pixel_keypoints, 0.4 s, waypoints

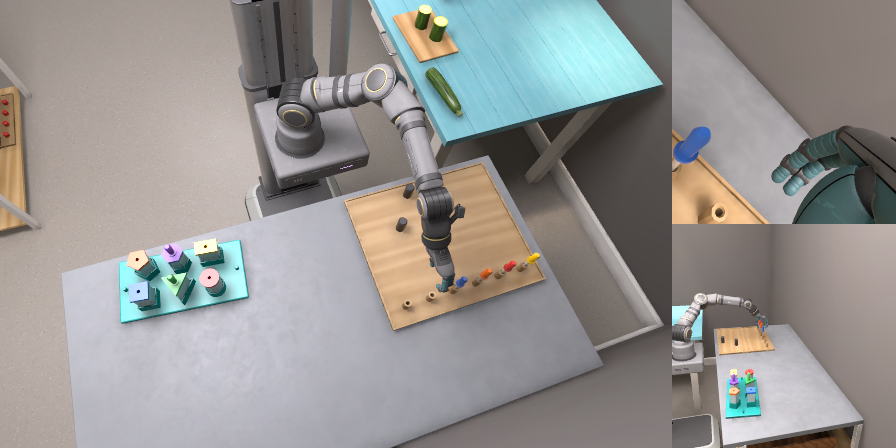R 248 123 1075, -4 41 91, 30 87 -38, 43, tips 13 12 104, 20 67 105, 5 67 105. Base. Camera 1988, 4 -41 -91

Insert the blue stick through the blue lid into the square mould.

R647549509624555510637594507t500500500i500500500m500500500 B500500500
